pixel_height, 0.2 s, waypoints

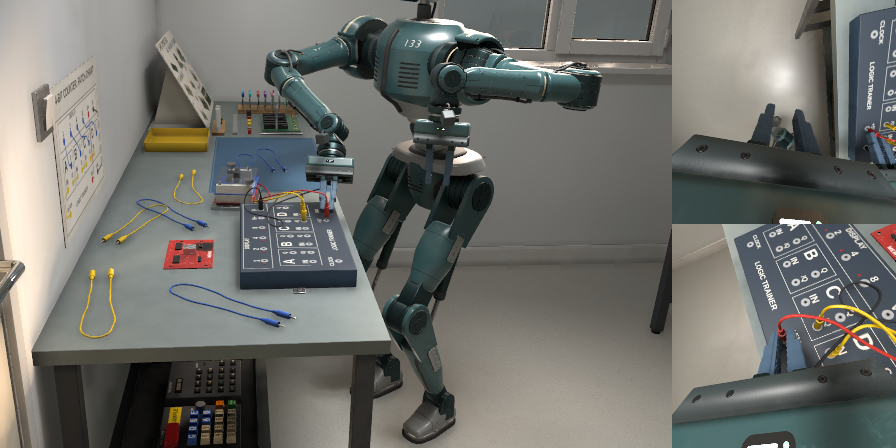R 0 557 1545, -4 71 -70, -100 0 6, 9. L 230 444 1427, -3 99 -16, -96 1 28, 26. Base. Camera 628, 1 36 93, 100 -4 0

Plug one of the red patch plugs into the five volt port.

R326206070500500500491 L437178183 B500500500
